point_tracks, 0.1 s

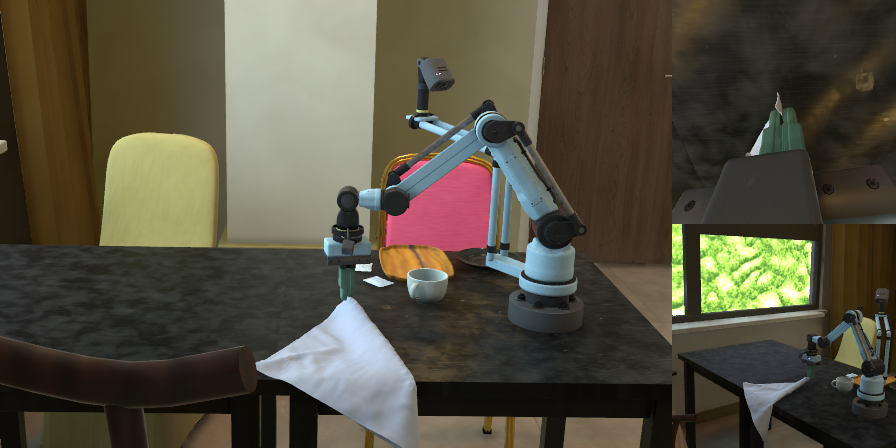R 23 152 1940, -2 97 26, 98 -3 18, 2. Camera 717, 2 -96 -27
0: (346.5, 239.9, 1.908)
1: (340.6, 292.6, 1.938)
2: (350.3, 292.2, 1.941)

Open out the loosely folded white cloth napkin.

0: (340.8, 234.7, 1.956)
1: (335.0, 286.0, 1.986)
2: (344.4, 285.5, 1.991)
